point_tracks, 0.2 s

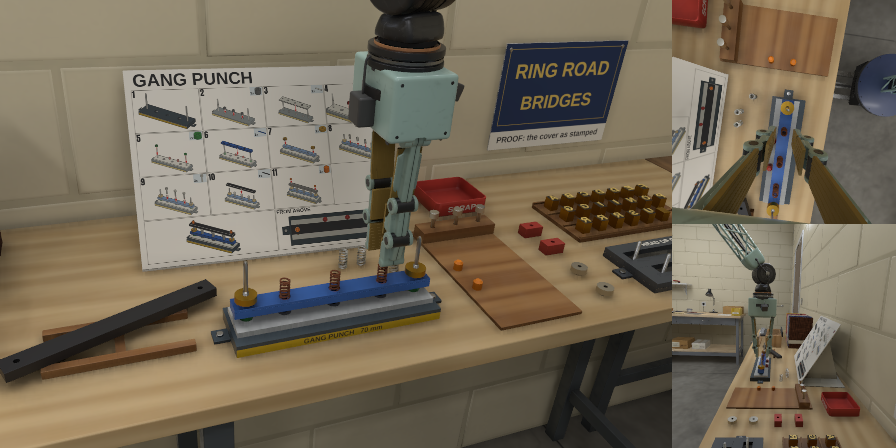R 67 22 845, -6 88 48, 35 47 -81, 32. Camera 533, 6 -88 -48
0: (393.6, 156.9, 0.787)
1: (376.6, 230.3, 0.866)
2: (392.9, 249.3, 0.824)

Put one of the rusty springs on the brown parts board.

0: (393.2, 168.6, 0.795)
1: (376.4, 240.2, 0.874)
2: (392.4, 259.6, 0.832)
